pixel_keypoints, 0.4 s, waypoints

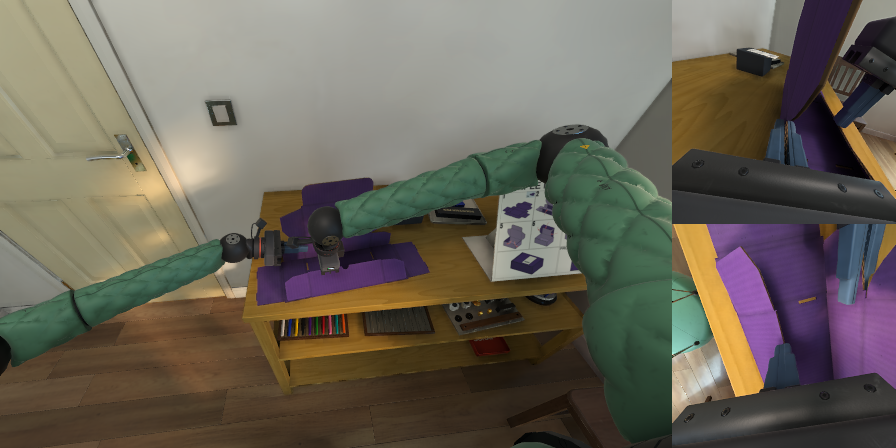R -29 128 744, -4 59 80, -21 -79 57, 0. L -103 74 813, 96 2 29, 21 65 -73, 3. Camera 1461, 0 -74 -68

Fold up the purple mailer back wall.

R480533504482569503481560503 L423529516462537505462525513
